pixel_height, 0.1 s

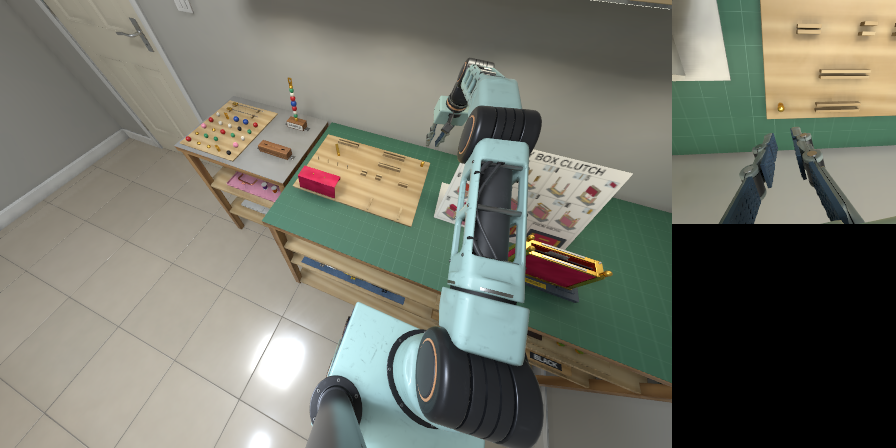R 376 569 720, 4 96 28, -99 0 14, 23. Base. Camera 720, 0 85 52, 100 0 0

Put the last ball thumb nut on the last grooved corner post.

R428151095501500500500 B500500500
